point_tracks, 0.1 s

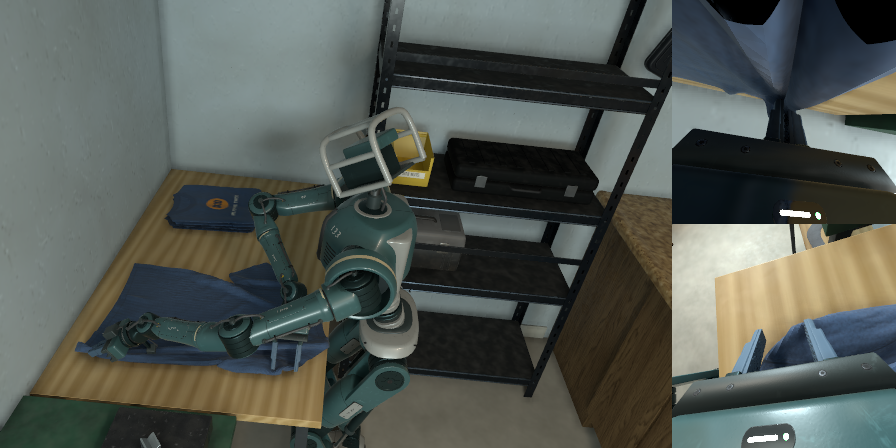R -144 399 1537, -11 98 -19, -99 -11 0, 53. L -675 354 1527, -87 39 30, -4 55 -83, 3. Base. Camera 2025, 9 -83 -55
0: (289.0, 321.9, 1.560)
1: (296.8, 366.5, 1.537)
2: (270.8, 363.7, 1.537)
10: (125.9, 335.7, 1.491)
11: (91.8, 352.9, 1.517)
12: (95.2, 346.7, 1.537)
base: (0.000, 0.000, 0.000)

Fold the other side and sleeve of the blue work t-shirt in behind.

0: (289.0, 324.9, 1.565)
1: (296.8, 369.4, 1.542)
2: (270.8, 366.5, 1.542)
10: (125.7, 335.9, 1.491)
11: (91.6, 353.1, 1.518)
12: (95.0, 347.0, 1.537)
